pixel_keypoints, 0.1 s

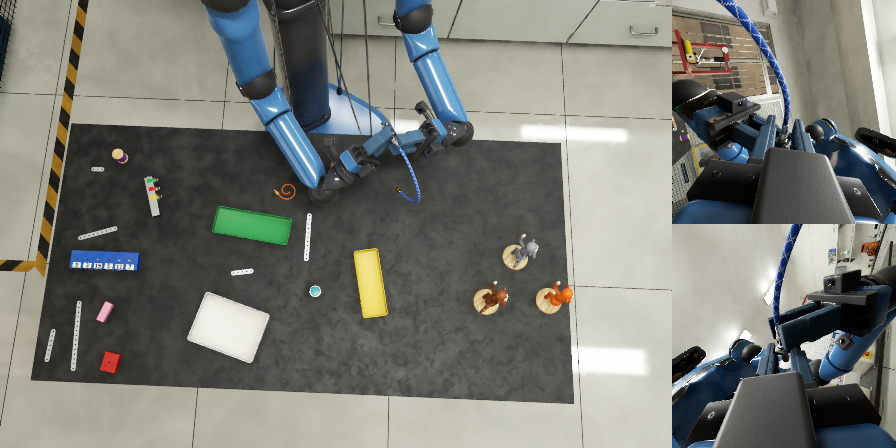R 127 -214 1277, 71 -58 -40, 51 2 86, 21. L 149 -189 1270, -78 22 -58, 41 -52 -75, 25. Base. Camera 1516, 0 -22 -98

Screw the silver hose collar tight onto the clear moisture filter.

R509405469551362506552367493 L602352471564371495559386501 B500500500
